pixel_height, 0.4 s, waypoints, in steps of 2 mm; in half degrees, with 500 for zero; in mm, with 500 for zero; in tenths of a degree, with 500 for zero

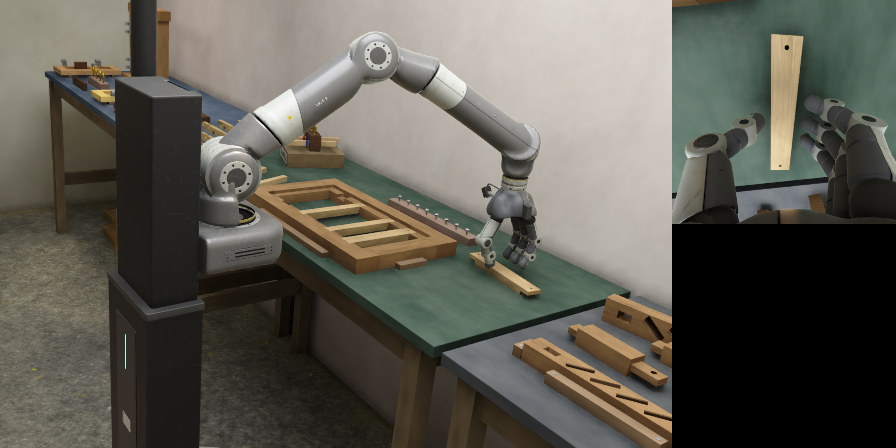R 462 629 1600, 4 100 2, 91 -4 42, 50, tips 0 -38 176, 30 35 178, 0 35 178, -30 35 178. Base. Camera 1584, 3 34 94, 100 -9 0

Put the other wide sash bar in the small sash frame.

R501265465500500500489t500505500i500495500m500495500r500495500 B500500500
